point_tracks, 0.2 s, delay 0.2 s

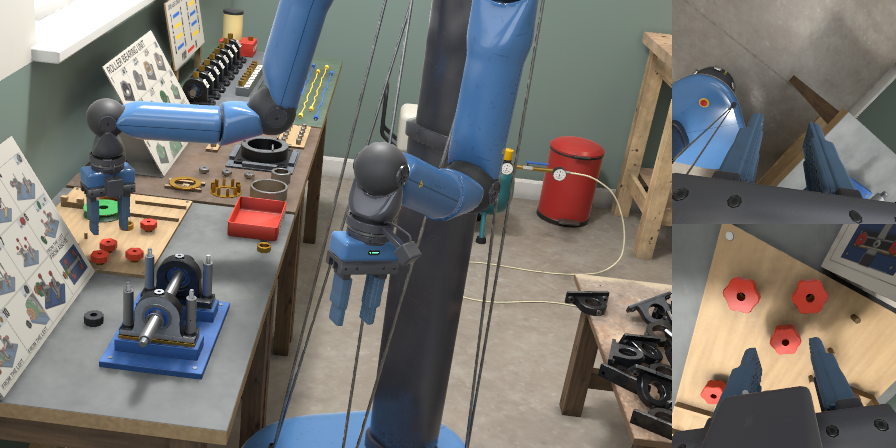R -454 2 1775, -9 91 41, -85 15 -51, 49. L 24 132 1303, -17 94 30, -89 -1 -46, 40. Base. Camera 832, 9 -91 -41
0: (106.7, 167.9, 1.726)
1: (124.6, 221.3, 1.793)
2: (90.9, 226.5, 1.758)
10: (366.4, 236.9, 1.267)
11: (333.1, 313.8, 1.289)
12: (369.2, 312.4, 1.317)
base: (0.000, 0.000, 0.000)

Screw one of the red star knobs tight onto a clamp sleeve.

0: (106.7, 170.7, 1.727)
1: (124.3, 223.9, 1.794)
2: (90.7, 229.1, 1.759)
10: (366.6, 237.1, 1.267)
11: (333.3, 314.0, 1.289)
12: (369.4, 312.5, 1.317)
